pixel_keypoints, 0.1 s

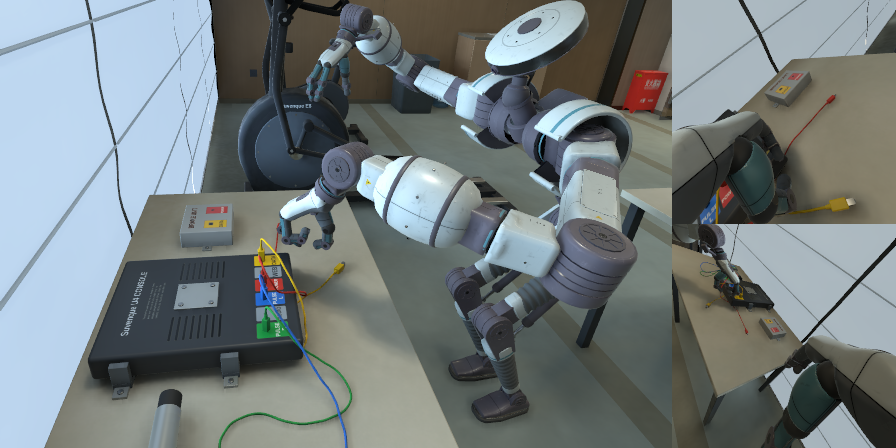R -14 -431 1506, -5 88 48, -73 29 -61, 119, tips 21 -14 152, 30 130 154, 6 130 154. L -64 55 1044, 7 86 51, 95 9 -28, 13, tips 24 -35 134, 26 -81 135, 9 -54 92. Base. Camera 635, 5 -88 -48

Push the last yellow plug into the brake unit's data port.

R497247500510301500479308500t500500500i500500500m500500500 L471489487485548507474544507t500500500i500500500m500500500 B500500500
